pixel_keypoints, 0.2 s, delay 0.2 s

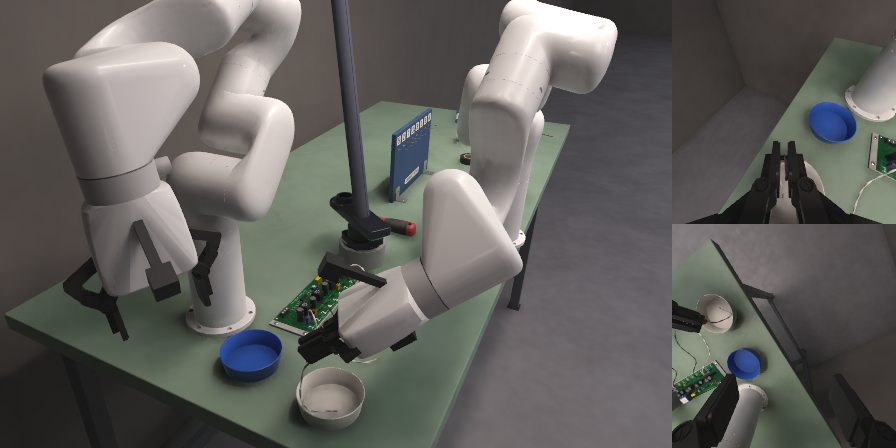R -201 99 601, 13 89 43, -85 32 -42, 89. L -23 161 691, -83 49 25, -2 -47 88, 7. Camera 594, 0 -89 -47

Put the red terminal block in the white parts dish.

L568662528492712522492728531
